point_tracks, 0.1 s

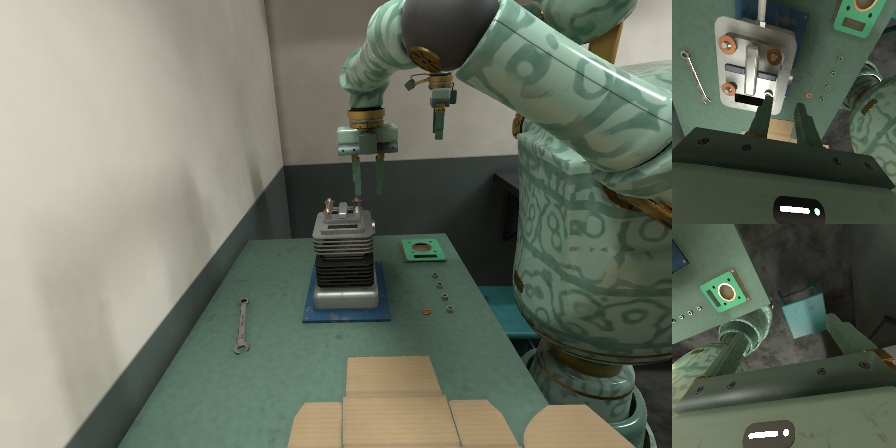R 297 -269 1029, 6 92 38, 19 -39 90, 110. L 65 -71 704, 7 92 38, 100 -4 -7, 31. Base. Camera 458, -6 -92 -38
0: (439.0, 87.1, 0.982)
1: (438.2, 134.5, 0.970)
2: (435.2, 127.8, 1.087)
10: (365.7, 125.8, 0.658)
11: (380.4, 186.7, 0.702)
12: (355.0, 188.0, 0.706)
base: (0.000, 0.000, 0.000)

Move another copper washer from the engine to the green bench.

0: (438.8, 87.1, 0.983)
1: (438.1, 134.5, 0.970)
2: (435.1, 127.9, 1.087)
10: (342.9, 124.4, 0.686)
11: (358.1, 183.1, 0.731)
12: (333.8, 184.2, 0.734)
